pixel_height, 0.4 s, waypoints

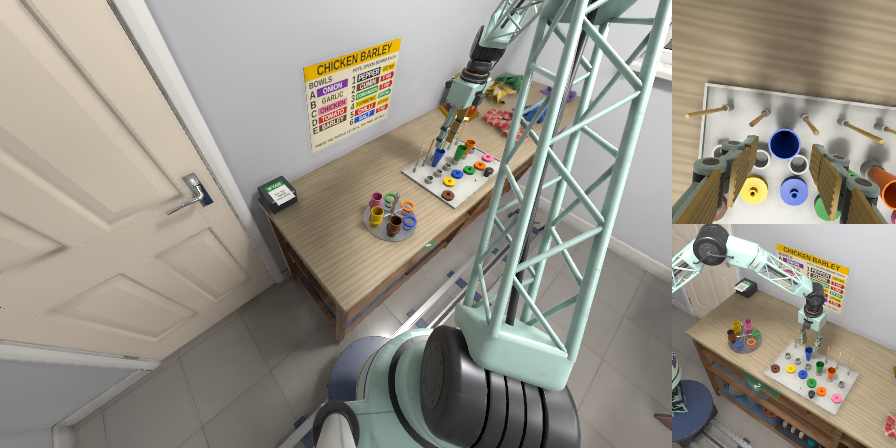R 478 584 866, -1 100 -2, 78 2 62, 65. Base. Camera 735, 0 81 58, 100 0 0

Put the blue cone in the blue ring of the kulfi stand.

R440149102502500499500 B500500500
